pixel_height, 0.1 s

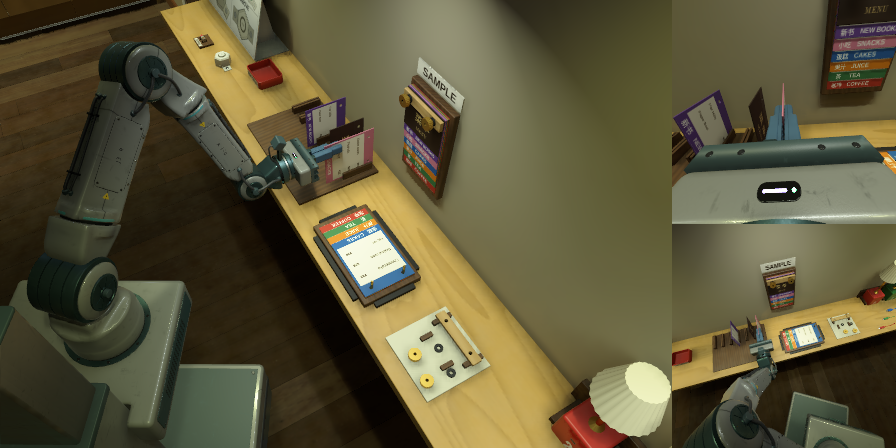R -12 872 906, 88 0 48, 47 -2 -88, 2. Base. Camera 984, -1 79 61, 100 1 0

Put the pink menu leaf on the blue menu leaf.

R334140136500500500498 B500500500
